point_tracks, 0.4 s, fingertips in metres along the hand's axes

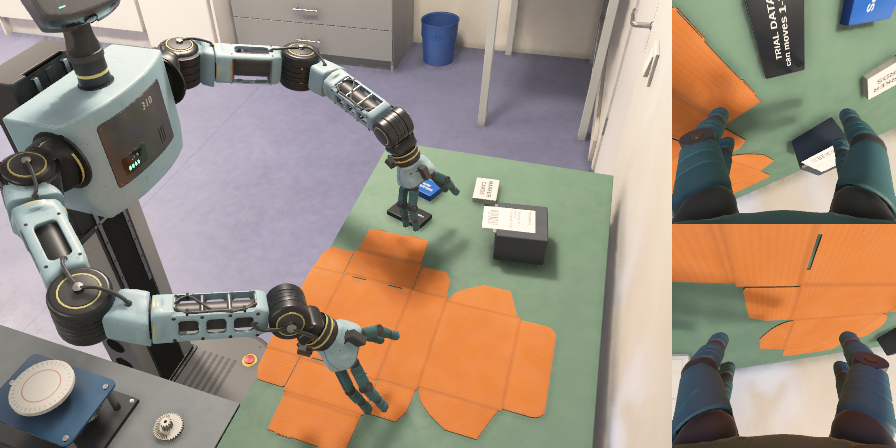R 77 257 1041, 70 54 47, 20 -78 59, 112, tips 19 -66 131, 19 66 131, -19 66 131, -19 -66 131. L 219 -42 1374, 44 75 50, 73 -62 28, 112, tips 19 66 131, 19 -66 131, -19 -66 131, -19 66 131. Base. Camera 1770, -7 -75 -65
0: (331.0, 338.5, 0.984)
1: (372.6, 405.2, 1.002)
2: (384.7, 335.7, 1.080)
3 thumb: (0.019, -0.066, 0.131)
4 index: (0.019, 0.066, 0.131)
5 middle: (-0.019, 0.066, 0.131)
6 ring: (-0.019, -0.066, 0.131)
10: (409.8, 163.8, 1.314)
11: (448.6, 187.9, 1.392)
12: (409.5, 222.7, 1.355)
13 thumb: (0.019, 0.066, 0.131)
14 index: (0.019, -0.066, 0.131)
15 middle: (-0.019, -0.066, 0.131)
16 ring: (-0.019, 0.066, 0.131)
base: (0.000, 0.000, 0.000)

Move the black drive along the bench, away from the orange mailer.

0: (331.1, 338.6, 0.984)
1: (372.7, 405.2, 1.002)
2: (384.7, 335.7, 1.080)
10: (409.7, 143.6, 1.342)
11: (426.0, 172.5, 1.454)
12: (392.7, 199.6, 1.385)
